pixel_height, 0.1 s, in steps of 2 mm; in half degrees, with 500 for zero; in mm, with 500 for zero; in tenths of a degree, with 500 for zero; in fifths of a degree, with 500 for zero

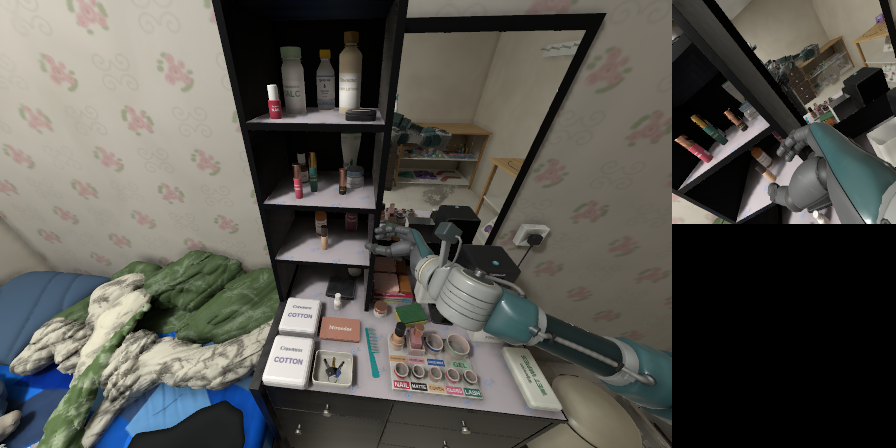R 92 321 408, -81 28 52, 54 0 84, 38, tips 15 20 125, 24 73 126, 6 74 126, -10 41 66, -22 39 60. Base. Head -15 34. Camera 979, 0 56 83, 100 0 0

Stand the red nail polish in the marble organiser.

R368233336500502499501t499500500i500500500m500500500r500500500l500500500 B500500500
